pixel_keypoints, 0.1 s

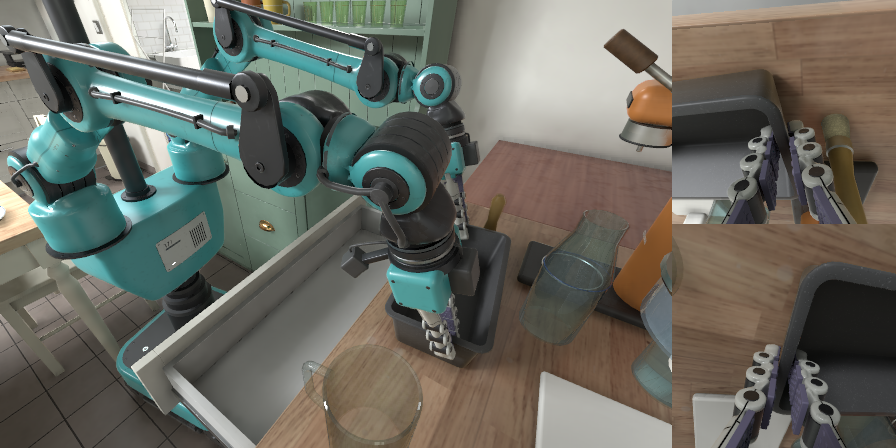R 139 145 402, 34 76 55, 47 -64 60, 10. L 236 7 596, 26 93 26, 48 -36 80, 10. Camera 1328, -1 -82 -58

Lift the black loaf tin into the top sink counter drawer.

R585547466600659478604639464 L610391480622485475620490488
